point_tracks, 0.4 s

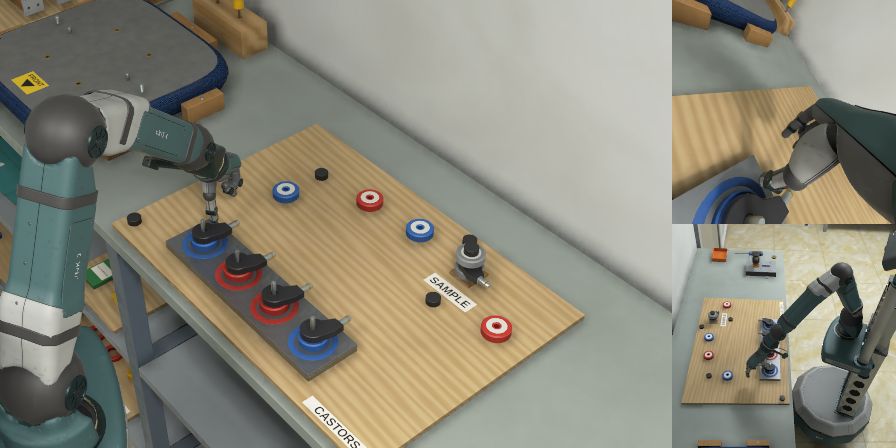R -199 -38 1867, 0 75 66, 38 -61 70, 40, tips 15 10 125, 15 84 126, 7 44 74. Base. Camera 1264, 0 -75 -66
0: (217.9, 147.4, 1.789)
1: (215.1, 211.6, 1.847)
2: (230.3, 191.7, 1.888)
3: (0.015, 0.010, 0.125)
4: (0.015, 0.084, 0.126)
5: (0.007, 0.044, 0.074)
base: (0.000, 0.000, 0.000)

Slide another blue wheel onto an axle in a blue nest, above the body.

0: (227.2, 150.6, 1.781)
1: (223.7, 214.6, 1.840)
2: (239.8, 194.8, 1.881)
4: (0.015, 0.085, 0.126)
base: (0.000, 0.000, -0.001)
